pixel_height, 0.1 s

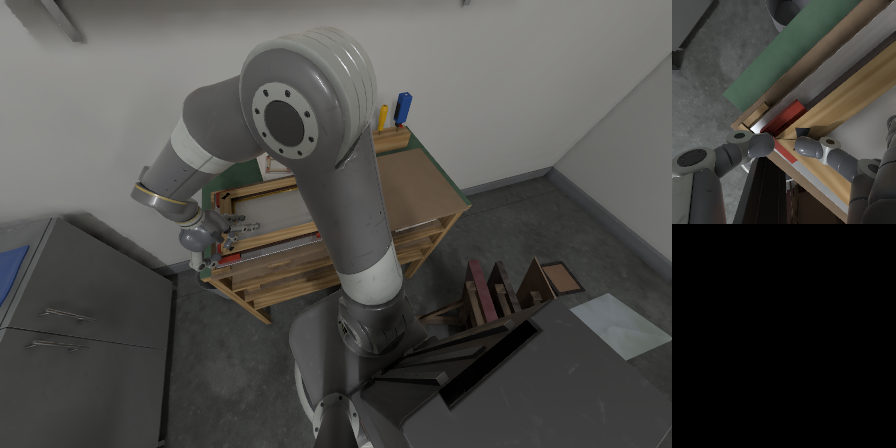R -334 609 304, 1 100 1, 46 -1 89, 21, tips 0 -22 157, 30 121 160, 0 22 157, -30 119 162. Base. Head -29 56. Camera 663, 0 83 56, 100 -1 0

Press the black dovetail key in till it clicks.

R219247082499500500496t500502499i500492506m500497500r500499501 B500500500 E500499
